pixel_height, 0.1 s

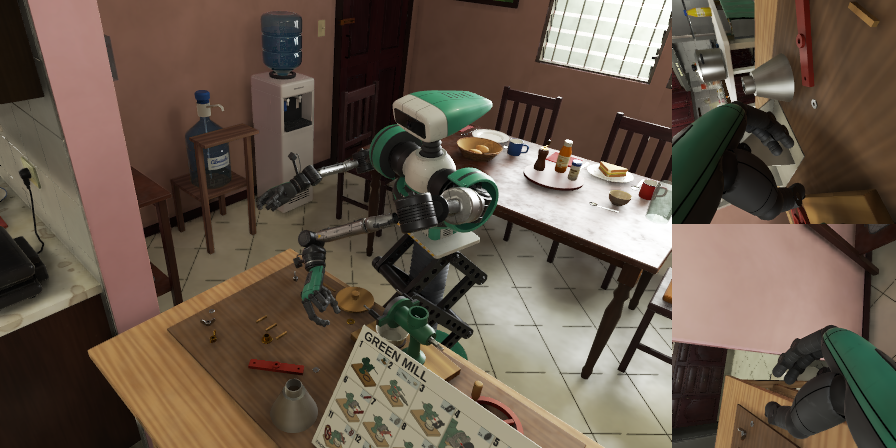R -225 844 1506, -38 5 -92, -79 50 35, 26, tips 15 26 125, 23 67 125, 6 68 125, -10 40 66, -22 39 59. L 18 914 1006, 66 64 -40, 58 -10 81, 39, tips 15 -20 124, 24 -74 126, 6 -74 125, -10 -40 66, -22 -39 60. Base. Camera 1026, 2 52 85, 100 -4 0

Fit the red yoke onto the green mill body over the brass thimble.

R264203182t500500500m500500500r500500500l500500500 L322320107505490517500t500500500i500500500m500500500r500500500l500500500 B500500500
